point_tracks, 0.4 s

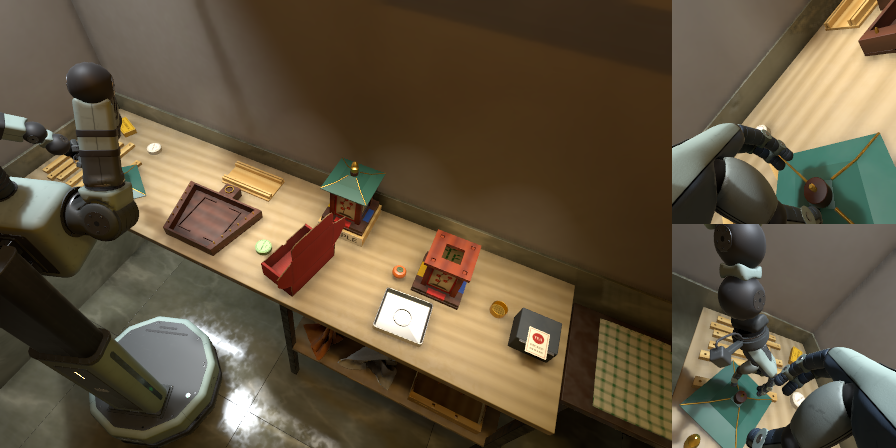R -755 -225 1298, -29 61 74, -48 -76 44, 45, tips 13 10 104, 19 68 105, 5 68 105, -8 34 56. L -847 -205 1501, 4 65 76, -55 65 -53, 48, tips 12 -9 104, 20 -69 105, 6 -69 105, -8 -34 55. Base. Camera 1204, 3 -61 -79
0: (96.4, 124.2, 1.210)
1: (104.2, 160.5, 1.284)
2: (99.6, 146.8, 1.312)
3: (0.013, 0.010, 0.104)
4: (0.019, 0.068, 0.105)
5: (0.005, 0.068, 0.105)
6: (-0.008, 0.034, 0.056)
10: (92.7, 142.4, 1.410)
11: (101.0, 173.5, 1.483)
12: (116.2, 163.0, 1.519)
13: (0.012, -0.009, 0.104)
14: (0.020, -0.069, 0.105)
15: (0.006, -0.069, 0.105)
16: (-0.008, -0.034, 0.055)
base: (0.000, 0.000, 0.000)

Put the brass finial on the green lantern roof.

0: (96.4, 124.1, 1.210)
1: (104.2, 160.4, 1.284)
2: (99.7, 146.7, 1.313)
3: (0.013, 0.011, 0.105)
10: (97.5, 149.5, 1.440)
11: (105.6, 179.5, 1.514)
12: (120.4, 169.1, 1.549)
